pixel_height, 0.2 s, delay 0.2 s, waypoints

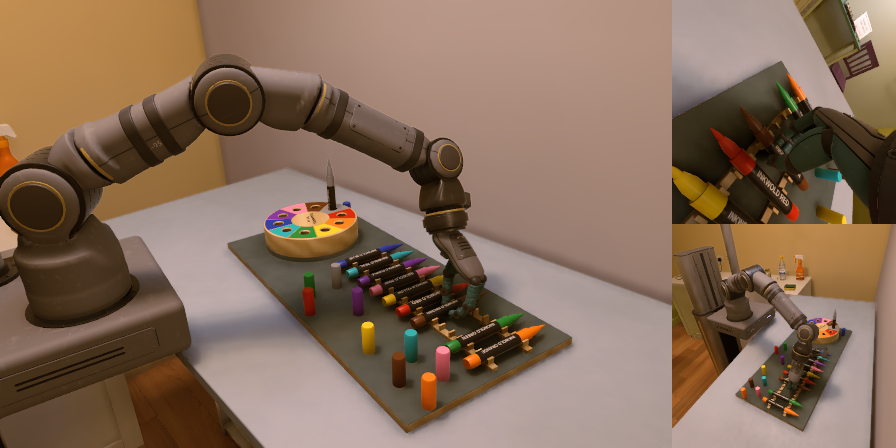R 147 443 675, -25 97 7, 50 19 -85, 11, tips 13 26 105, 18 50 106, 3 50 106. Base. Camera 474, -3 40 92, 100 7 0

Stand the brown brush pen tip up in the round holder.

R449288056500500499489t501513496i500492497m500496498 B500501500
